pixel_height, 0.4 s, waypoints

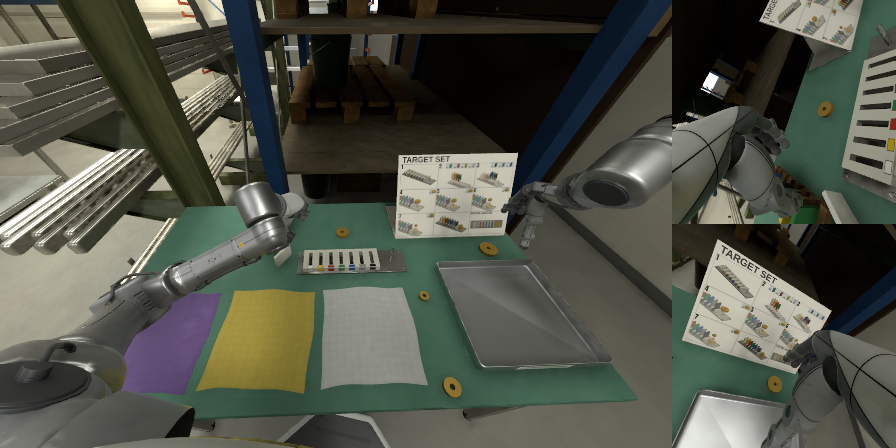R 433 381 388, 0 100 0, 31 0 95, 104, tips 9 -10 133, 25 112 135, 7 113 135, -11 113 131. L -133 476 489, -23 94 26, -57 9 -82, 60, tips 12 -11 134, 25 -88 135, 7 -87 135, -11 -43 71. Base. Head 10 44. Camera 634, 0 70 72, 100 0 0

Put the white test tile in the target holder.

R514224253500500500500 L284232141516543506477t502487500i500511500m500510500r500500500 B500500500 E500501
